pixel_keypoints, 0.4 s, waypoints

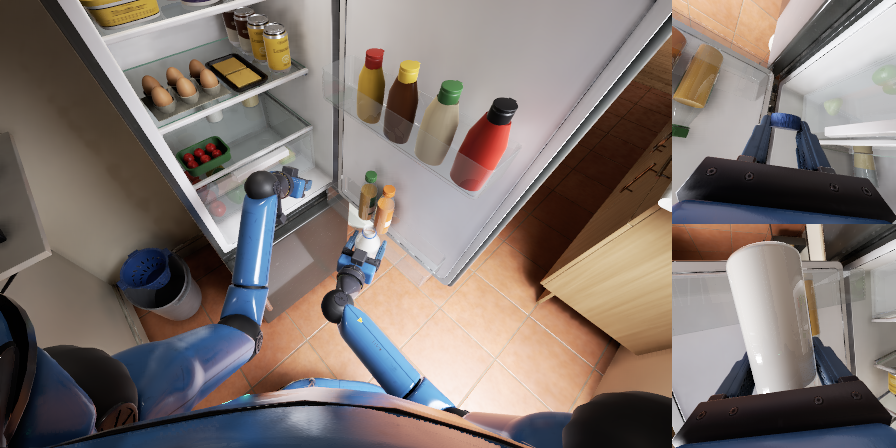R 93 48 796, 40 -62 68, -91 -34 23, 72. L -103 -123 845, 27 -19 94, -93 -31 21, 36. Camera 801, 0 -57 -82

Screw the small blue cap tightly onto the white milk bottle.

R506582615521536622496533600 L466477489484479483489484488
